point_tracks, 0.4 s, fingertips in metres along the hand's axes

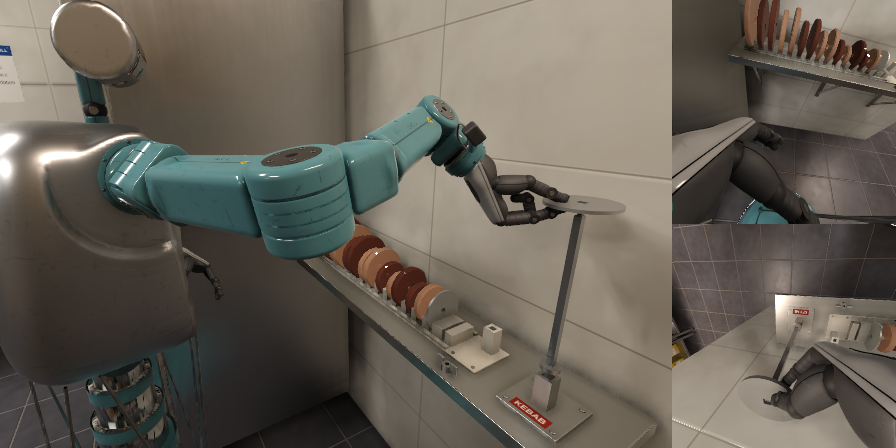R 326 -30 516, 98 7 -17, 0 93 37, 0, tips 15 40 123, 17 53 125, 6 45 62. L -363 183 937, 33 82 -46, -60 -20 -78, 96, tips 15 12 123, 21 -106 124, 4 -106 125. Base. Camera 509, -2 -95 -31
0: (471.1, 198.0, 0.536)
1: (558.2, 196.1, 0.512)
2: (555.1, 209.1, 0.519)
3 thumb: (0.015, 0.040, 0.123)
4 index: (0.017, 0.053, 0.125)
5 middle: (0.006, 0.045, 0.062)
10: (192.9, 252.8, 0.993)
11: (178.9, 290.4, 0.892)
12: (218.0, 292.3, 0.982)
13 thumb: (0.015, 0.012, 0.123)
14 index: (0.021, -0.106, 0.124)
15 middle: (0.004, -0.106, 0.125)
base: (0.000, 0.000, 0.000)

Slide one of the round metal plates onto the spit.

0: (471.0, 201.9, 0.537)
1: (557.9, 200.2, 0.513)
2: (554.8, 213.0, 0.521)
3 thumb: (0.019, 0.068, 0.110)
4 index: (0.023, 0.024, 0.109)
10: (192.8, 252.8, 0.993)
11: (178.8, 290.5, 0.893)
12: (217.9, 292.4, 0.983)
